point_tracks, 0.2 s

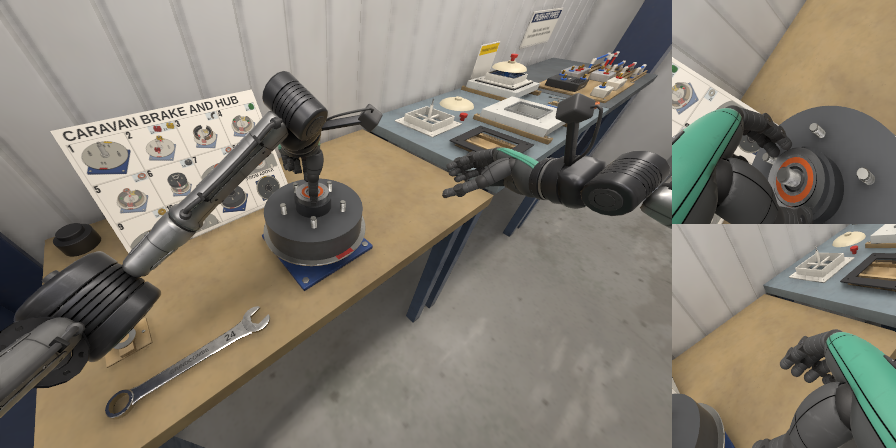R 220 -84 488, -75 20 62, 39 -63 67, 75, tips 15 2 125, 21 91 125, 4 92 126, -12 92 122, -28 93 108. L -49 -78 531, 0 72 70, 13 69 -71, 59, tips 16 -10 125, 24 -84 126, 6 -84 125, -10 -42 57, -22 -40 53. Base. Head 0 36. Camera 484, 0 -72 -69
0: (529.9, 154.6, 0.413)
1: (449.6, 191.9, 0.456)
2: (453.8, 166.0, 0.520)
3: (0.015, 0.002, 0.125)
4: (0.021, 0.091, 0.125)
5: (0.004, 0.092, 0.126)
6: (-0.012, 0.092, 0.122)
7: (-0.028, 0.093, 0.108)
10: (306.8, 127.8, 0.447)
11: (312.5, 196.9, 0.503)
12: (310.0, 174.2, 0.559)
13: (0.016, -0.010, 0.125)
14: (0.024, -0.084, 0.126)
15: (0.006, -0.084, 0.125)
16: (-0.010, -0.042, 0.057)
17: (-0.022, -0.040, 0.053)
base: (0.000, 0.000, 0.000)
head: (-0.001, 0.620)

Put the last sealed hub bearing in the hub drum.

0: (530.0, 154.5, 0.413)
1: (449.6, 191.9, 0.456)
2: (453.8, 166.0, 0.520)
4: (0.022, 0.092, 0.125)
6: (-0.012, 0.093, 0.122)
10: (306.9, 127.8, 0.447)
11: (312.7, 197.1, 0.502)
12: (310.1, 174.0, 0.559)
13: (0.016, -0.009, 0.125)
16: (-0.010, -0.041, 0.061)
17: (-0.021, -0.039, 0.056)
